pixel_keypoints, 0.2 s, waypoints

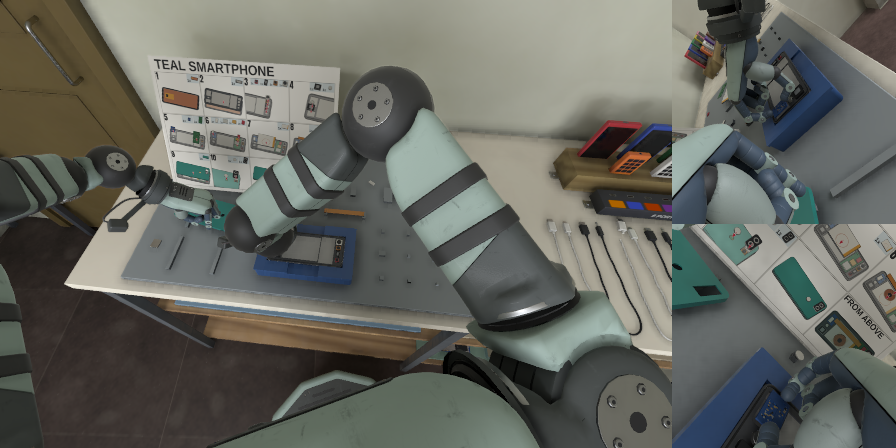R -123 32 672, -11 55 83, 12 -82 56, 14, tips 15 21 91, 15 57 91, 6 38 54, -8 36 48. L -275 2 644, 1 53 85, -100 8 -4, 0, tips 18 -37 67, 15 -41 105, 5 -36 62, -8 -33 56. Base. Head -18 57. Camera 630, 0 -54 -84

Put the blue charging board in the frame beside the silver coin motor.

R442471497443524503445513491t500503499i501496499m500500500r500500500 L348448500365501500377500500t500500500i500500500m500500500r500500500 E501500
